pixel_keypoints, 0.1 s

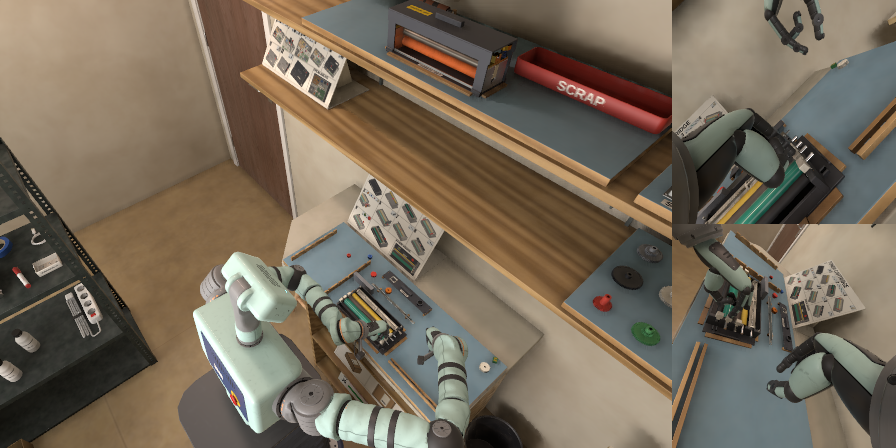R 298 389 1344, 4 67 74, -7 -74 67, 7, tips 13 26 104, 13 54 106, 5 36 62. L 169 386 1456, 36 56 74, -81 59 -5, 0, tips 18 -37 68, 15 -40 104, 5 -36 63. Base. Camera 1418, -3 -67 -74

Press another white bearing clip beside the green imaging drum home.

R597653500593689498591673502t500500500i500500500m500500500 L538648506545670505550665505t501500501i500500501m500500500 B500500500
